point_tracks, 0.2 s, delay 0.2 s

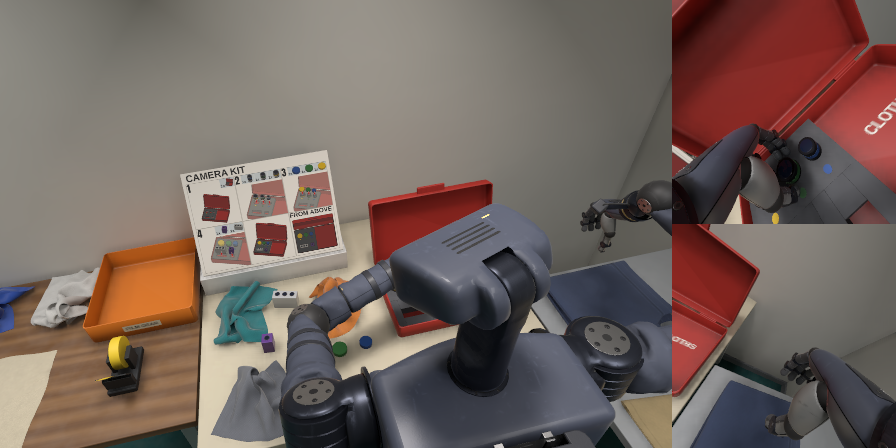R 638 31 1064, 7 76 64, -3 -64 76, 60, tips 15 10 124, 21 84 125, 4 84 125, -13 85 122, -27 86 109. L 226 158 1239, 7 76 64, 3 64 -76, 42, tips 15 -18 124, 24 -75 125, 6 -75 126, -10 -41 63, -22 -40 58. Base. Camera 977, -7 -76 -64
0: (610.1, 196.7, 0.987)
1: (601.8, 246.7, 1.034)
2: (585.9, 225.2, 1.095)
3: (0.015, 0.010, 0.124)
4: (0.021, 0.084, 0.125)
5: (0.004, 0.084, 0.125)
6: (-0.013, 0.085, 0.122)
7: (-0.027, 0.086, 0.109)
10: (416.1, 247.7, 1.161)
11: (415.7, 286.2, 1.215)
12: (412.1, 270.1, 1.262)
13: (0.015, -0.018, 0.124)
14: (0.024, -0.075, 0.125)
15: (0.006, -0.075, 0.126)
16: (-0.010, -0.041, 0.063)
17: (-0.022, -0.040, 0.058)
base: (0.000, 0.000, 0.000)

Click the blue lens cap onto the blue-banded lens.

0: (610.1, 196.8, 0.987)
1: (601.8, 246.8, 1.034)
2: (585.8, 225.2, 1.095)
10: (416.6, 243.0, 1.150)
11: (416.1, 282.3, 1.203)
12: (412.4, 265.8, 1.252)
14: (0.024, -0.076, 0.125)
15: (0.006, -0.076, 0.126)
16: (-0.010, -0.041, 0.065)
